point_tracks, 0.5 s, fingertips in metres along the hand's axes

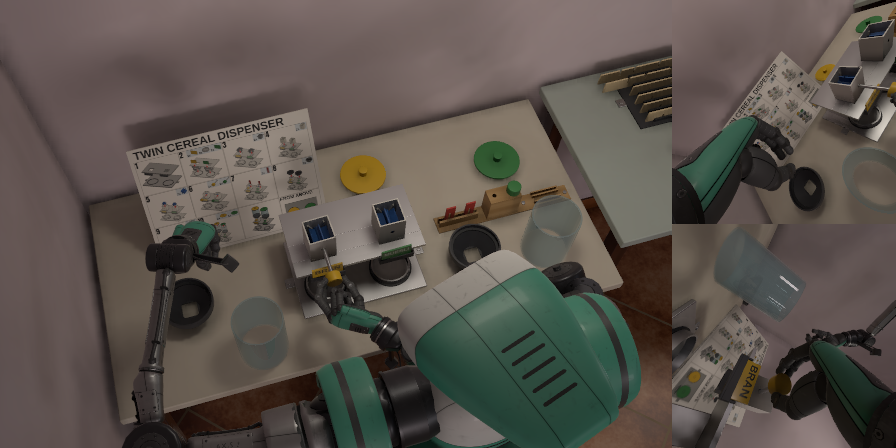R -1 126 1688, -28 -82 49, -95 18 -24, 25, tips 15 27 124, 24 66 125, 7 69 125, -10 43 56, -22 41 51. L -254 70 1584, 1 51 86, -16 85 -50, 11, tips 15 -34 124, 24 -60 126, 6 -60 125, -10 -40 66, -21 -39 59. Base. Camera 2464, -2 -50 -86
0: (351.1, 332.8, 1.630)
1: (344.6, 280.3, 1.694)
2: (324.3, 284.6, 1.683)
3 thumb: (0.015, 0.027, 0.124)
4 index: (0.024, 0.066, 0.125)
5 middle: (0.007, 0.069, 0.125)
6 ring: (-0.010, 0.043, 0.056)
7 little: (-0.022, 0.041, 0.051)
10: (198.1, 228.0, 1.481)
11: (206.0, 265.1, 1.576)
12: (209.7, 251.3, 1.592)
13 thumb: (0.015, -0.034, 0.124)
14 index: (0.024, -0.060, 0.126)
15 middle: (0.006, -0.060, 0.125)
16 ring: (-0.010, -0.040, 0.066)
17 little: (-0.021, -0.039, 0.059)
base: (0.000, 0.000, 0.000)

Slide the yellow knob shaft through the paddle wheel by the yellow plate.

0: (349.3, 331.1, 1.631)
1: (339.4, 279.5, 1.693)
2: (326.0, 282.3, 1.686)
3 thumb: (0.015, 0.046, 0.119)
4 index: (0.023, 0.058, 0.123)
5 middle: (0.007, 0.058, 0.121)
7 little: (-0.021, 0.041, 0.051)
10: (198.2, 227.9, 1.481)
11: (206.0, 265.2, 1.576)
12: (209.9, 251.1, 1.592)
